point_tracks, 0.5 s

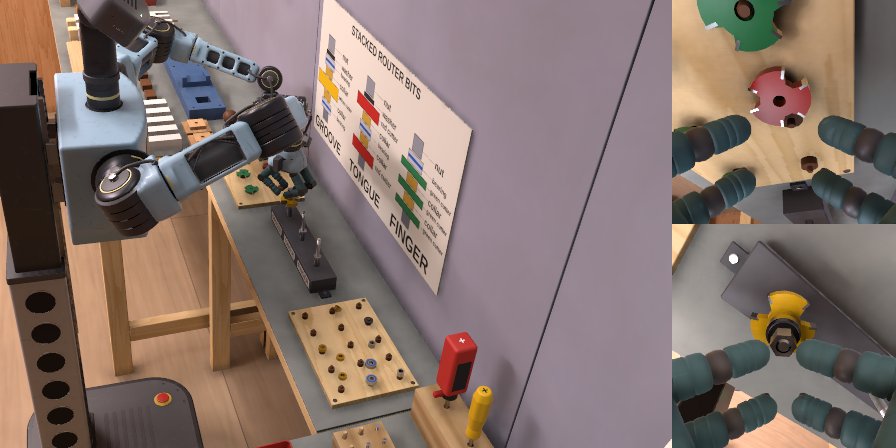R -117 -65 1743, -9 82 56, 87 34 -36, 13, tips 19 -15 109, 19 14 109, -19 12 108, -19 -12 108. L -174 -162 1982, -1 98 22, 100 -1 9, 35, tips 19 26 110, 19 -25 110, -19 -25 109, -19 25 109. Base. Camera 1044, 9 -82 -57
0: (287.5, 150.1, 1.676)
1: (279.0, 192.9, 1.749)
2: (290.9, 197.4, 1.737)
3: (0.019, -0.015, 0.109)
4: (0.019, 0.014, 0.109)
5: (-0.019, 0.012, 0.108)
6: (-0.019, -0.012, 0.108)
10: (269.1, 116.7, 1.956)
11: (279.8, 162.2, 1.984)
12: (259.2, 162.2, 1.979)
13: (0.019, 0.026, 0.110)
14: (0.019, -0.025, 0.110)
15: (-0.019, -0.025, 0.109)
16: (-0.019, 0.025, 0.109)
base: (0.000, 0.000, 0.000)

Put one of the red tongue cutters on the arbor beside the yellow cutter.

0: (297.5, 150.2, 1.680)
1: (289.4, 197.4, 1.737)
2: (299.7, 192.7, 1.758)
5: (-0.019, 0.014, 0.109)
6: (-0.019, -0.015, 0.109)
10: (269.1, 116.7, 1.956)
11: (279.8, 162.1, 1.984)
12: (259.2, 162.2, 1.980)
13: (0.019, 0.025, 0.110)
